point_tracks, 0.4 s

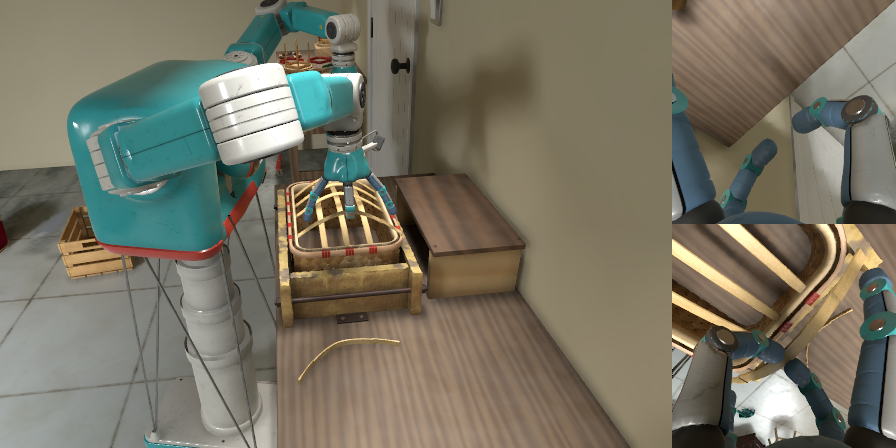R 25 -19 897, 8 87 48, 3 48 -88, 6, tips 0 -9 111, 76 0 122, 0 10 111, -76 0 121. L 24 -303 1350, 3 87 49, -99 8 -9, 21, tips 0 17 111, 96 0 109, 0 -17 111, -96 0 109. Base. Camera 628, -3 -87 -49
0: (344.2, 149.5, 0.839)
1: (348.5, 209.0, 0.908)
2: (349.3, 215.6, 0.885)
3: (0.000, -0.009, 0.111)
4: (0.076, 0.000, 0.122)
5: (0.000, 0.010, 0.111)
6: (-0.076, 0.000, 0.121)
10: (342.7, 66.2, 1.291)
11: (336.2, 111.9, 1.349)
12: (351.3, 110.9, 1.352)
13: (0.000, 0.017, 0.111)
14: (0.096, 0.000, 0.109)
15: (0.000, -0.017, 0.111)
16: (-0.096, 0.000, 0.109)
base: (0.000, 0.000, 0.000)

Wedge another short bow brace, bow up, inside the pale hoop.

0: (337.4, 129.9, 0.908)
1: (338.8, 187.3, 0.976)
2: (339.9, 191.6, 0.958)
3: (0.000, -0.002, 0.106)
4: (0.075, 0.000, 0.122)
5: (0.000, -0.002, 0.103)
6: (-0.076, 0.000, 0.122)
10: (342.7, 66.3, 1.291)
11: (336.2, 112.0, 1.349)
12: (351.3, 111.1, 1.352)
16: (-0.096, 0.000, 0.108)
